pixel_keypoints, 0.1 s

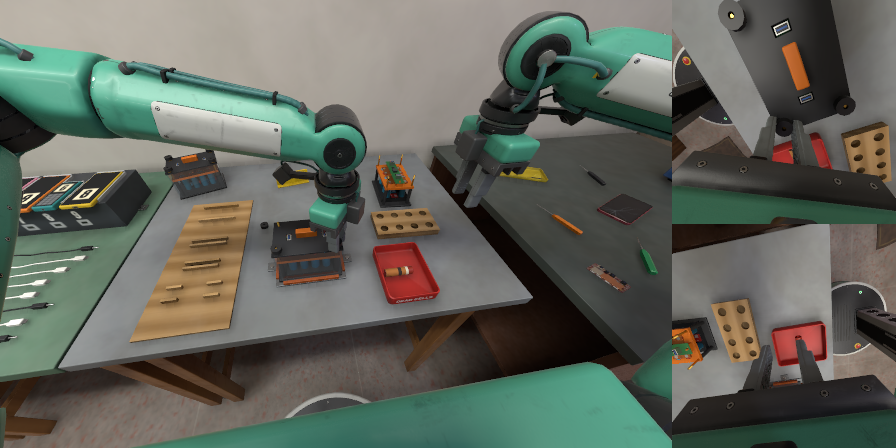R 239 -56 412, 0 71 70, 15 69 -70, 31. L 2 34 448, 0 70 71, 41 -65 64, 20. Base. Head -8 45. Camera 456, 0 -71 -71

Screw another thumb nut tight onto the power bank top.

R661355500621442500636466500 L500451500504519482496527518 B500500500 E501500
